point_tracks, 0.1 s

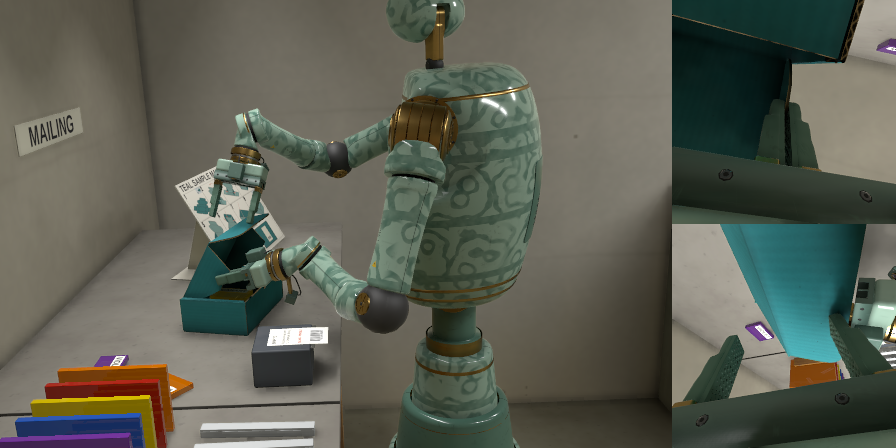R -237 -20 1612, -21 97 -13, 96 18 -20, 80. L -247 120 1549, -92 23 30, -23 28 -93, 2. Base. Camera 634, -5 -96 -26
0: (242.5, 163.5, 1.627)
1: (210.4, 210.3, 1.622)
2: (251.2, 218.0, 1.602)
10: (271.1, 265.9, 1.513)
11: (219.9, 279.6, 1.538)
12: (223.8, 276.0, 1.559)
base: (0.000, 0.000, 0.000)

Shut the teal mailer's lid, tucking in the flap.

0: (242.7, 175.7, 1.635)
1: (212.4, 223.4, 1.630)
2: (253.2, 229.7, 1.609)
10: (270.9, 265.3, 1.513)
11: (219.9, 279.3, 1.539)
12: (223.4, 276.1, 1.558)
